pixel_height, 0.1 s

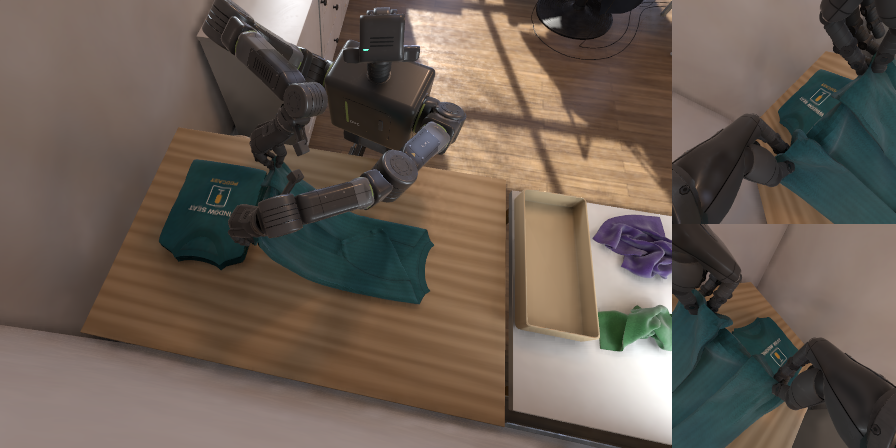R -172 748 498, 0 100 0, -99 0 -11, 1, tips 17 34 125, 22 50 126, 8 51 126, -13 47 122, -28 49 110. L -201 772 324, 0 100 0, 93 0 -37, 2, tips 14 -33 125, 21 -50 126, 7 -51 125, -13 -49 122, -27 -49 109. Base. Camera 1070, -1 92 40, 100 1 0

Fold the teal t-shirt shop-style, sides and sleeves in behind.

R278164322500500500499t503537482i497478488m497490494r500500500l500500500 L263230298500500500498t506461481i497522489m498511495r500501500l500500500 B500500500
